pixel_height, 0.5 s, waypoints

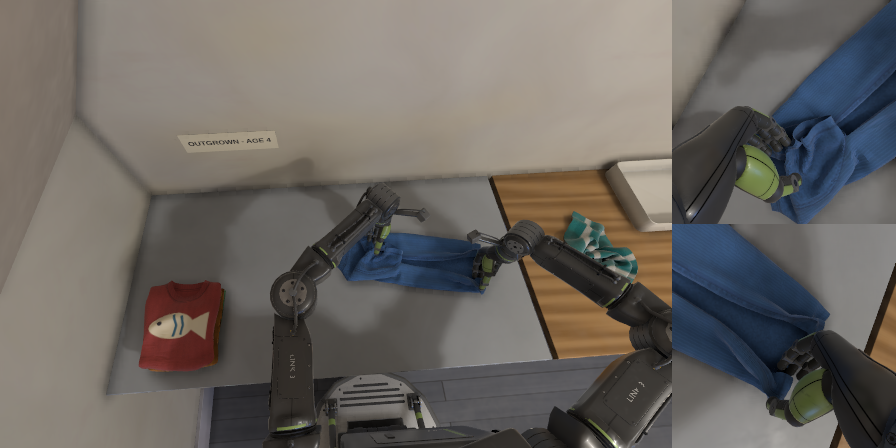R 413 882 284, -11 80 -59, 15 60 79, 37, tips 15 21 124, 21 73 125, 4 73 125, -13 73 121, -28 75 109. L 125 855 380, -11 86 -50, -20 -52 -83, 38, tips 15 -20 124, 21 -73 125, 4 -73 126, -12 -72 122, -28 -75 109. Base. Camera 920, 0 89 46, 100 0 0

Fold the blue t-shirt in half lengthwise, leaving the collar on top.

R479278039502500499499t500500500i500499500m500500500r500500500l500500500 L377244066500500500499t500500500i500501500m500500500r500500500l500500500 B500500500
